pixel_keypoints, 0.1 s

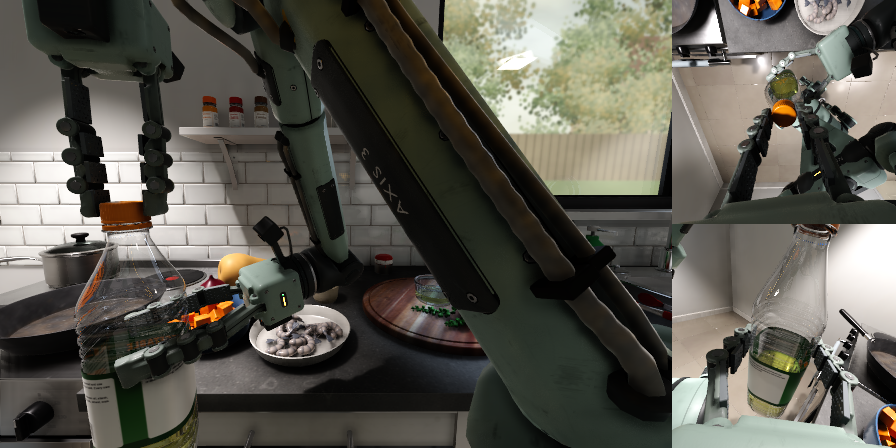R -194 116 259, -81 25 -53, -57 -11 81, 79. L -194 -27 240, 0 99 14, 98 -3 19, 35. Camera 291, 0 -99 -13

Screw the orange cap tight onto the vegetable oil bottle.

R421599507306706517306644481 L273244496335454499241455492
